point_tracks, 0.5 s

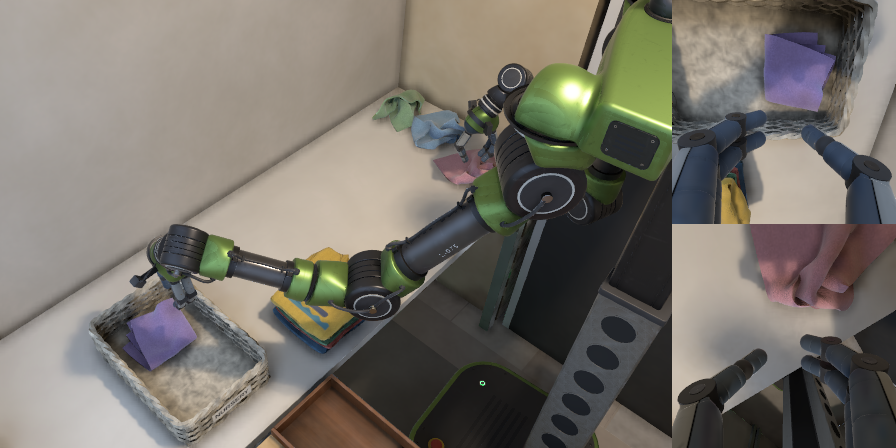R 371 -183 1702, -1 70 71, 96 -19 19, 32, tips 0 -25 146, 12 24 147, -12 24 147. L -336 140 1320, -10 62 78, -68 -61 40, 34, tips 0 26 145, 12 -25 147, -12 -25 146. Base. Camera 2050, 1 -70 -72
0: (481.1, 118.1, 1.616)
1: (464.5, 156.4, 1.697)
2: (482.5, 153.2, 1.707)
3: (0.000, -0.025, 0.146)
4: (0.012, 0.024, 0.147)
5: (-0.012, 0.024, 0.147)
10: (167.2, 256.8, 1.227)
11: (165.9, 281.8, 1.331)
12: (180.7, 298.8, 1.309)
13: (0.000, 0.026, 0.145)
14: (0.012, -0.025, 0.147)
15: (-0.012, -0.025, 0.146)
base: (0.000, 0.000, 0.000)

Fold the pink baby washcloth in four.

0: (477.2, 113.9, 1.631)
1: (460.5, 151.4, 1.714)
2: (478.8, 149.2, 1.721)
10: (205.2, 230.7, 1.243)
11: (203.6, 258.0, 1.348)
12: (217.2, 275.0, 1.322)
15: (-0.012, -0.025, 0.147)
